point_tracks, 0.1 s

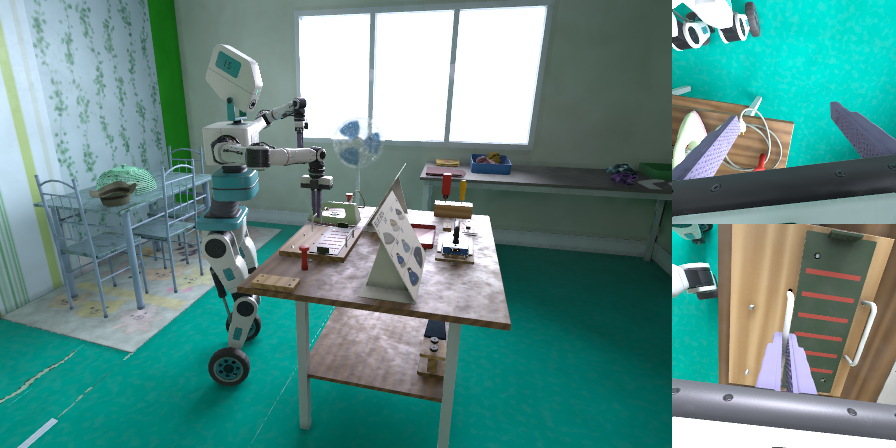R -82 -41 1816, -1 95 31, 96 9 -26, 7. L -198 -407 2360, 0 95 32, -2 -32 95, 128. Base. Camera 679, 0 -95 -32
0: (315.8, 186.2, 1.778)
1: (313.1, 213.2, 1.819)
2: (318.9, 213.7, 1.813)
10: (299.1, 128.5, 2.321)
11: (300.3, 148.3, 2.430)
12: (298.9, 152.5, 2.289)
base: (0.000, 0.000, 0.000)

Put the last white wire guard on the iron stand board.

0: (315.6, 193.3, 1.789)
1: (313.9, 219.9, 1.830)
2: (318.3, 220.3, 1.825)
10: (299.0, 128.5, 2.321)
11: (300.3, 148.3, 2.429)
12: (298.8, 152.4, 2.289)
